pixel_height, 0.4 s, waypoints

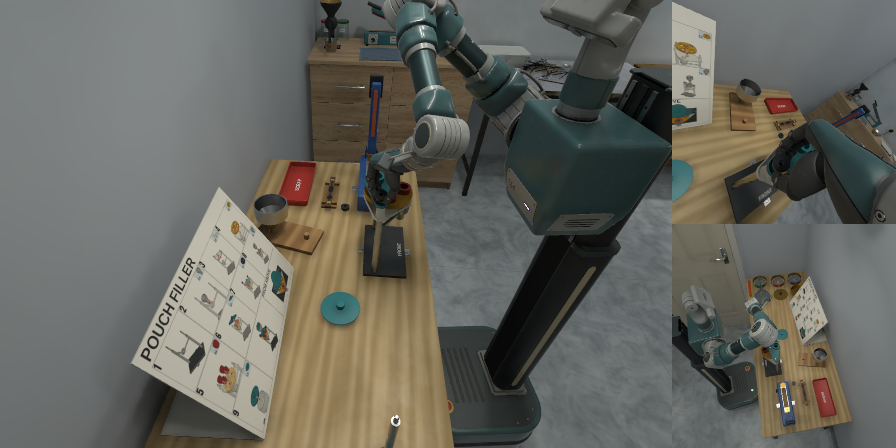R 103 475 651, -2 100 7, -54 -7 84, 20, tips 15 28 124, 23 63 126, 6 62 126, -10 43 56, -22 41 51. Base. Camera 734, 0 65 76, 100 0 0

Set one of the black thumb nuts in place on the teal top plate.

R381190271500499500485t500506499i500495499m500497499r500500501l500500501 B500500500
